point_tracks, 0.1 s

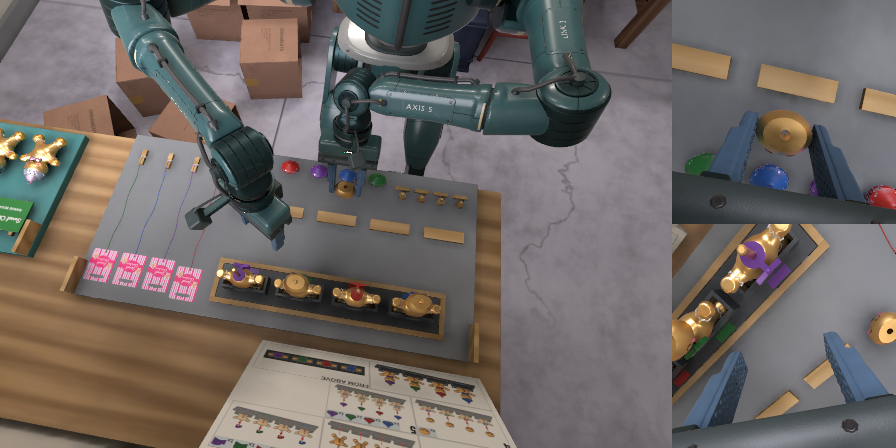R -130 11 637, -6 45 89, -75 -61 25, 66. L 19 -74 741, -7 67 74, -99 -16 6, 44. Base. Camera 746, 1 -35 -94
0: (251.8, 193.6, 0.530)
1: (278.8, 244.3, 0.626)
2: (244.5, 214.6, 0.648)
10: (350.0, 137.1, 0.653)
11: (329.1, 184.4, 0.743)
12: (359.8, 189.1, 0.740)
base: (0.000, 0.000, 0.000)

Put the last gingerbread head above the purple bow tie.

0: (248.9, 191.8, 0.534)
1: (274.4, 242.5, 0.630)
2: (244.3, 209.5, 0.654)
10: (353.6, 145.8, 0.618)
11: (333.6, 194.6, 0.708)
12: (361.0, 198.7, 0.705)
